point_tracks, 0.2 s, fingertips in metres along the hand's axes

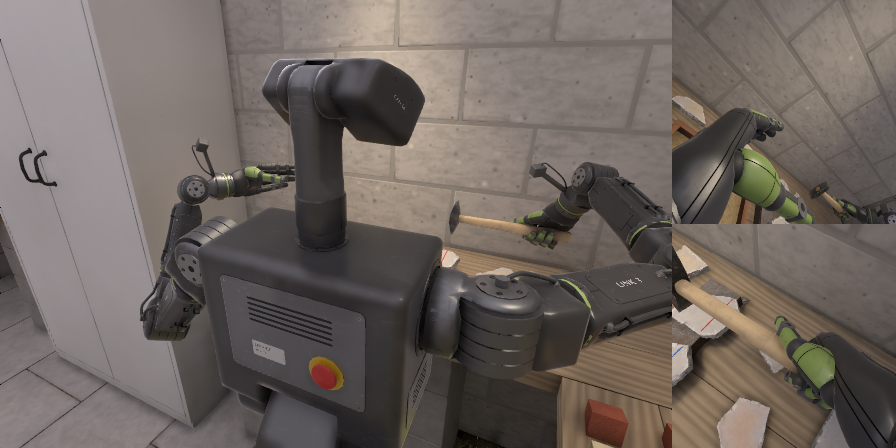R 451 65 938, -44 87 21, 27 -10 96, 0, tips 63 97 78, 22 40 73, 6 37 62, -11 34 57, -29 44 70. L -123 -124 977, 99 3 -11, -11 35 -93, 96, tips 15 12 123, 21 -106 124, 4 -106 125, -13 -107 122, -28 -104 102. Base. Camera 603, -2 -91 -41
0: (552.3, 205.7, 0.912)
1: (525.2, 250.9, 0.928)
2: (523.5, 249.5, 0.947)
3 thumb: (0.063, 0.097, 0.078)
4 index: (0.022, 0.040, 0.073)
5 middle: (0.006, 0.037, 0.062)
6 ring: (-0.011, 0.034, 0.057)
7 little: (-0.029, 0.044, 0.070)
10: (238.6, 172.5, 0.990)
11: (279.6, 178.9, 0.923)
12: (290.4, 167.9, 1.031)
13 thumb: (0.015, 0.012, 0.123)
14 index: (0.021, -0.106, 0.124)
15 middle: (0.004, -0.106, 0.125)
16 ring: (-0.013, -0.107, 0.122)
17 little: (-0.028, -0.104, 0.102)
base: (0.000, 0.000, 0.000)

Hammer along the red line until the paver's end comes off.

0: (549.1, 199.4, 0.892)
1: (515.5, 242.4, 0.915)
2: (513.8, 240.5, 0.934)
3 thumb: (0.065, 0.096, 0.079)
4 index: (0.022, 0.040, 0.071)
5 middle: (0.005, 0.038, 0.058)
6 ring: (-0.012, 0.037, 0.055)
7 little: (-0.029, 0.044, 0.069)
10: (238.6, 172.4, 0.990)
11: (279.7, 178.8, 0.923)
12: (290.4, 167.9, 1.031)
